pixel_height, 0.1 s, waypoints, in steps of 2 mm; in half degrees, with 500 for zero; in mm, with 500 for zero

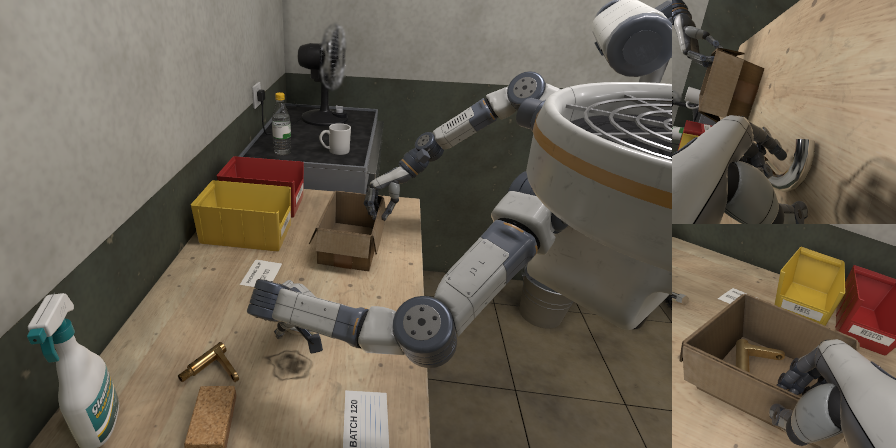R 132 592 1001, -9 92 -37, -99 -3 17, 7, tips 15 37 123, 20 59 125, 4 59 125, -13 58 122, -28 57 110. L -80 664 664, -28 92 28, -62 4 -78, 32, tips 15 -14 124, 15 -80 125, 6 -43 74, -10 -40 66, -21 -39 59. Camera 1587, 1 53 85, 100 -2 0

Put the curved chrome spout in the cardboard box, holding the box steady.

R379215497500500500493t498514494i500490497m500497499r500498499l501500500 L290325458499500499499t500500500i500500500m500500500r500500500l500500499
